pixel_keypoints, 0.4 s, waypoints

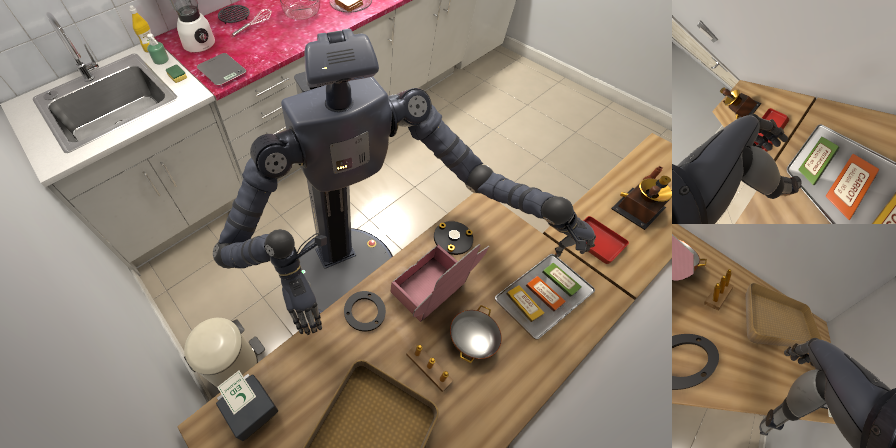R -73 232 1103, 5 57 82, 40 74 -54, 96, tips 15 -12 123, 21 106 124, 4 106 125, -13 107 122, -28 104 102. L 697 80 1195, 8 63 78, -98 17 -4, 57, tips 15 -11 125, 21 -83 126, 4 -83 125, -12 -83 122, -27 -86 109. Base. Camera 1220, -5 -57 -82

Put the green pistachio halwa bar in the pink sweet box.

R467596500t500500500 L749529529727573520742555533t500502500i500499500m500499500r500499500l500499500 B500500500
